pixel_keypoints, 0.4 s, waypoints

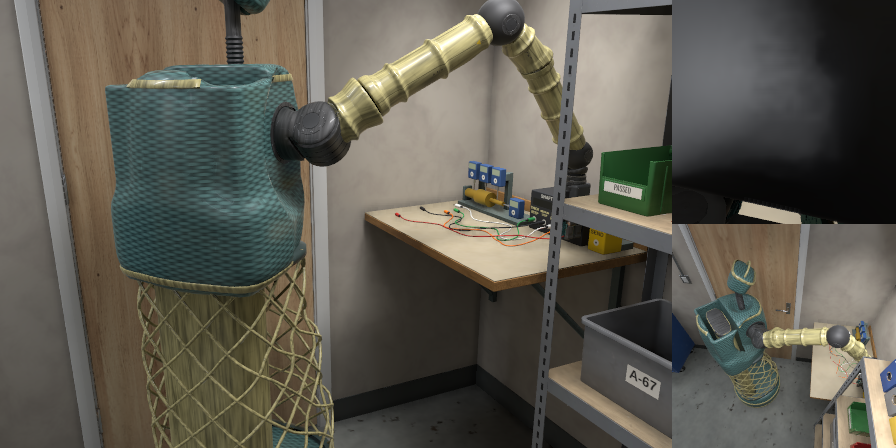R 695 22 1758, 2 96 27, 39 24 -89, 18. Base. Camera 564, -2 -96 -28

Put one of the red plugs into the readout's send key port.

R732452498723507501734513496 B500500500
